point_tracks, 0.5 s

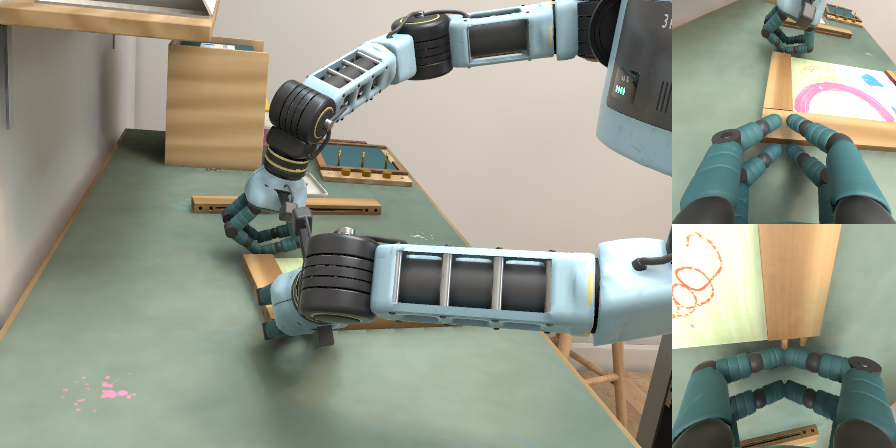R -114 41 1099, -32 85 42, -92 -17 -35, 0, tips 19 -6 109, 19 7 109, -19 6 108, -19 -5 109. L -43 99 869, -22 23 95, 96 -13 25, 4, tips 19 10 131, 19 -10 131, -19 -10 131, -19 10 131. Base. Camera 396, 10 -95 -31
0: (279.5, 178.1, 1.049)
1: (262.0, 252.6, 1.103)
2: (248.6, 250.4, 1.096)
3: (0.019, -0.006, 0.109)
4: (0.019, 0.007, 0.109)
5: (-0.019, 0.006, 0.108)
6: (-0.019, -0.005, 0.109)
10: (317.2, 295.2, 0.755)
11: (306.7, 308.9, 0.872)
12: (286.2, 312.3, 0.866)
13: (0.019, 0.010, 0.131)
14: (0.019, -0.010, 0.131)
15: (-0.019, -0.010, 0.131)
16: (-0.019, 0.010, 0.131)
base: (0.000, 0.000, 0.000)

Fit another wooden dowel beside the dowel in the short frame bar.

0: (280.2, 179.6, 1.044)
1: (262.6, 254.4, 1.098)
2: (249.1, 252.2, 1.091)
3: (0.019, -0.001, 0.106)
4: (0.019, -0.001, 0.104)
5: (-0.019, -0.001, 0.104)
6: (-0.019, 0.001, 0.104)
10: (316.7, 296.5, 0.755)
11: (306.2, 310.3, 0.872)
12: (285.8, 313.7, 0.866)
15: (-0.019, -0.015, 0.133)
